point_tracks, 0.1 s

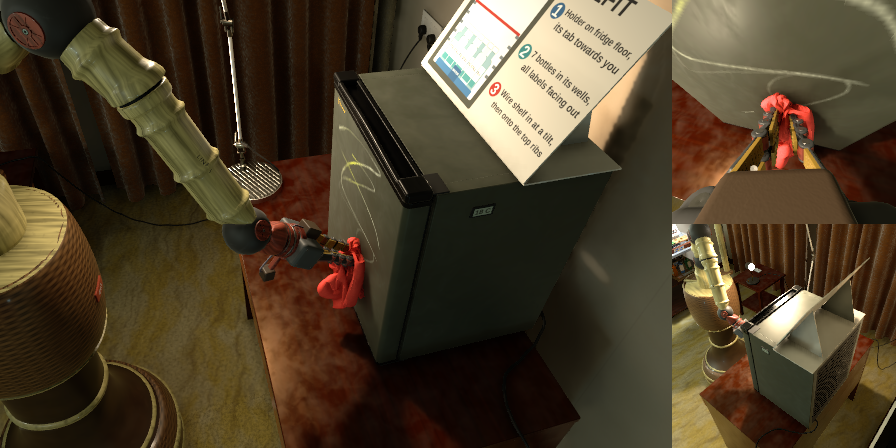R 17 67 1110, 61 20 77, 54 60 -59, 15. Base. Camera 1780, 5 -72 -69
0: (306.0, 245.4, 1.017)
1: (338.6, 249.9, 1.120)
2: (347.7, 260.5, 1.100)
base: (0.000, 0.000, 0.000)

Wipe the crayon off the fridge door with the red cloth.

0: (314.6, 262.4, 0.980)
1: (349.1, 266.8, 1.080)
2: (356.9, 275.9, 1.063)
